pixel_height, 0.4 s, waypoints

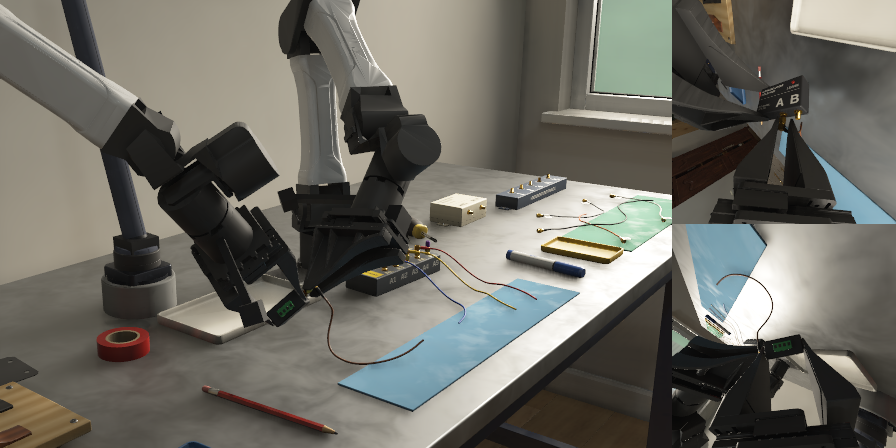R -60 347 892, 42 73 54, -78 59 -20, 45. L -27 338 938, -36 68 -64, 48 72 50, 14. Camera 417, 0 27 96, 100 0 0

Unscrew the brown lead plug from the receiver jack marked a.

R283304070500500500490 L313284080445545487500
